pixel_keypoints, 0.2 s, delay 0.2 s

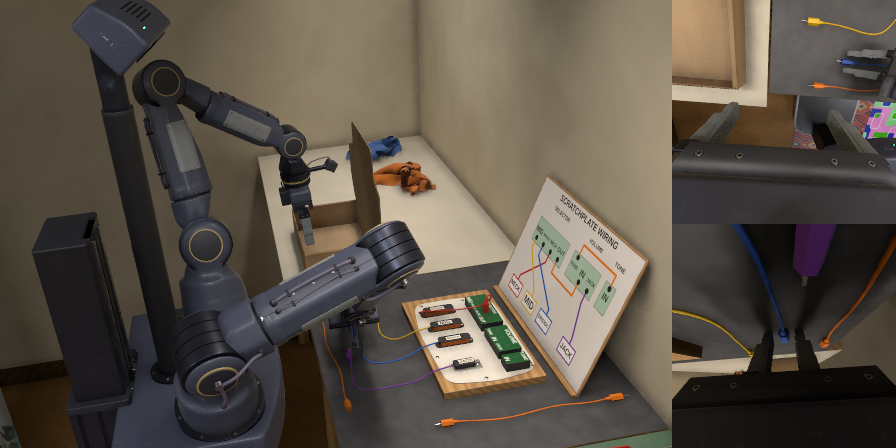R 34 230 1699, -4 33 94, -99 12 -9, 25. L -71 11 1746, 16 88 45, 16 43 -89, 110. Base. Camera 975, -8 -89 -44

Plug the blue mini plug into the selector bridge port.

R516629500517644499509645501 B500500500
